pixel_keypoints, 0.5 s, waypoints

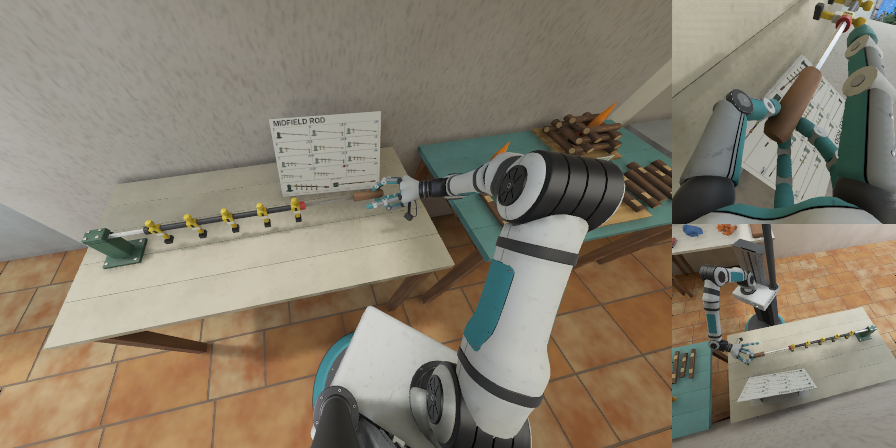R 152 -111 821, -87 2 50, -14 -97 -20, 27, tips 0 -20 145, 94 -31 144, 13 18 145, -13 18 145, -89 -29 145. Base. Camera 1563, 0 -55 -84

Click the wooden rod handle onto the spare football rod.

R571450497538461496537448499t500524484i500500500m490478486r509479488l500500500 B500500500
